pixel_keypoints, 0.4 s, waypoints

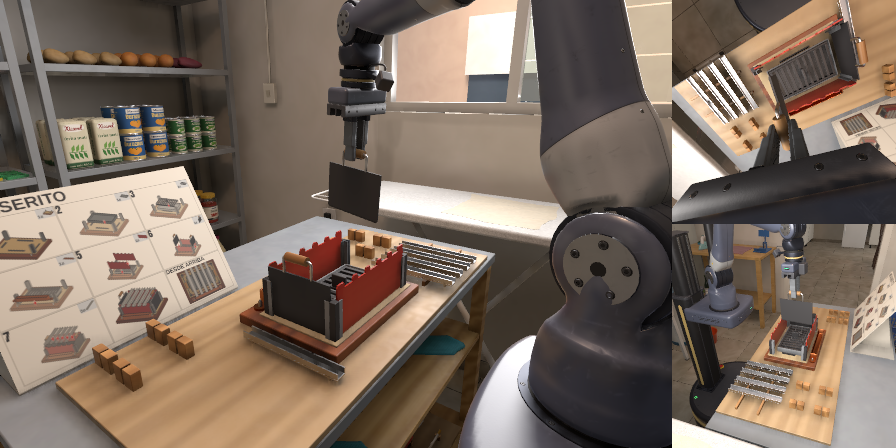R 36 -135 783, -3 93 38, -71 24 -66, 15. Base. Camera 427, -1 -95 -31

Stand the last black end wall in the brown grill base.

R545321543542412536536414547 B500501500
